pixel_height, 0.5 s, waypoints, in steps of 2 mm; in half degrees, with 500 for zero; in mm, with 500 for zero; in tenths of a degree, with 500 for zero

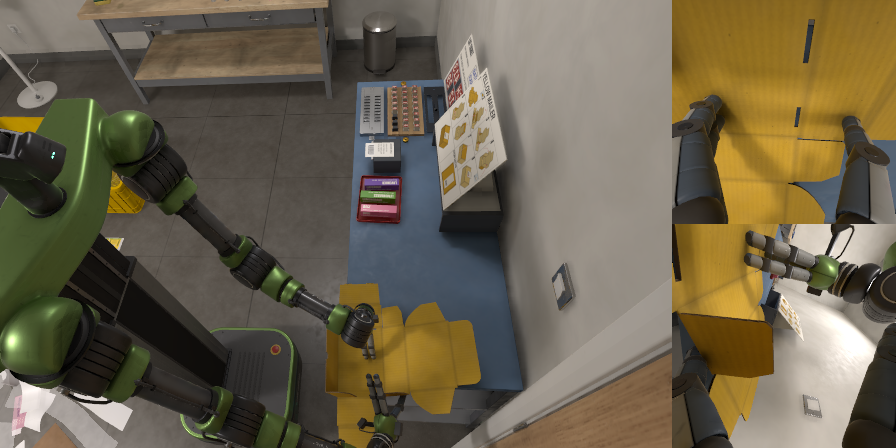R 43 1267 282, 17 -2 99, -47 -88 6, 126, tips 0 -91 136, 12 102 129, -12 102 129. L -9 1338 454, 12 99 -2, 5 1 100, 126, tips 0 76 145, 12 -74 146, -12 -75 146. Base. Camera 2155, -7 83 55, 100 9 0

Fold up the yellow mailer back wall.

R372382446481469461500t500506503i500501499m500501499 L368331404502500500492t500498500i500516505m500501500 B500500500
